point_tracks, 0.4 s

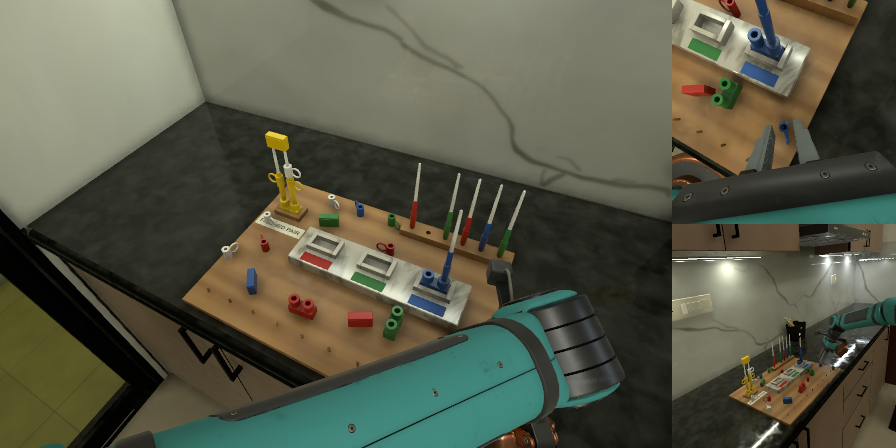R 183 178 545, -1 32 95, 98 -16 7, 27. Camera 587, -6 -69 -72
0: (500.0, 347.5, 0.432)
1: (448.5, 351.9, 0.544)
2: (480.2, 345.8, 0.547)

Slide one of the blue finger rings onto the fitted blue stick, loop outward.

0: (492.3, 357.3, 0.451)
1: (444.3, 359.5, 0.563)
2: (475.0, 353.8, 0.566)
